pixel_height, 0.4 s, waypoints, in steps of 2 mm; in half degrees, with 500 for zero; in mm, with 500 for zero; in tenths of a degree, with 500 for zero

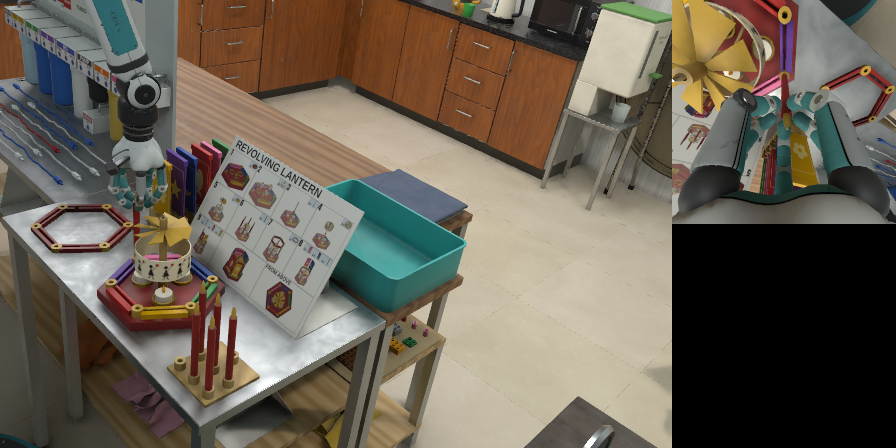R -322 726 1241, -1 100 0, -35 -1 94, 23, tips 0 -19 146, 19 -6 146, 12 16 146, -11 16 146, -18 -6 146. Base. Camera 1715, 7 50 86, 99 -14 0

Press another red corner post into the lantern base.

R137197498500500500501t500499500i500500501m501501500r500501501l499499500 B500500500
